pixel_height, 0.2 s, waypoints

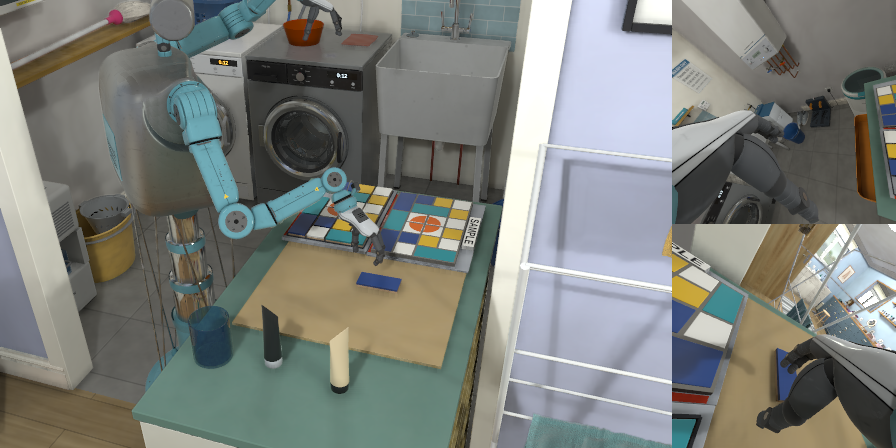R 75 1022 1508, 4 100 -4, 69 -5 -72, 71, tips 15 3 125, 21 90 126, 4 90 125. L -49 587 2111, 0 100 0, -89 0 -45, 96, tips 15 12 123, 21 -106 124, 4 -106 125. Base. Camera 1084, -1 52 85, 100 1 0

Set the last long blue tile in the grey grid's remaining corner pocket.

R369256062501525501501t499500500i500500500m500500500 L321033497
